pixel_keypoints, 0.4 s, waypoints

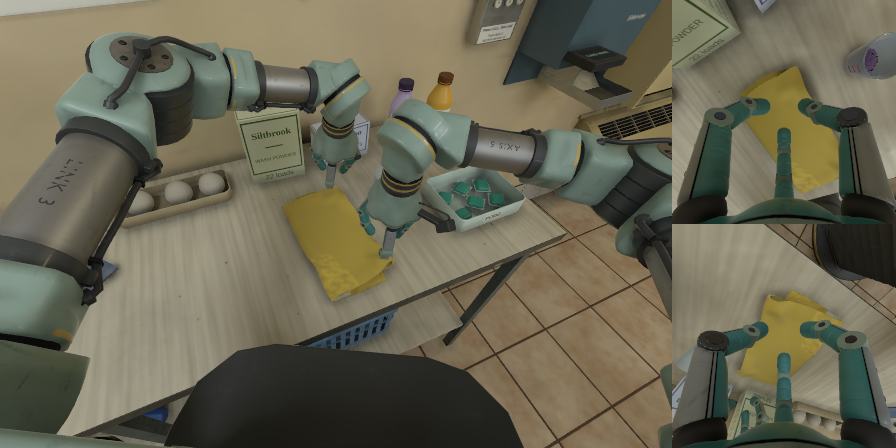R 93 26 585, -3 58 81, -92 30 -25, 42, tips 0 -29 147, 25 15 146, -25 14 147. L -9 -122 708, -8 41 91, 93 -31 22, 38, tips 0 27 147, 23 -13 147, -23 -13 147. Base. Head 5 50. Camera 1451, 0 -64 -77

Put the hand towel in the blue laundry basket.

R531473515542521517505541509t500489500i509505500m491505500 L477382513495428509462443502t500512500i511494500m489494500 B500500500 E496500
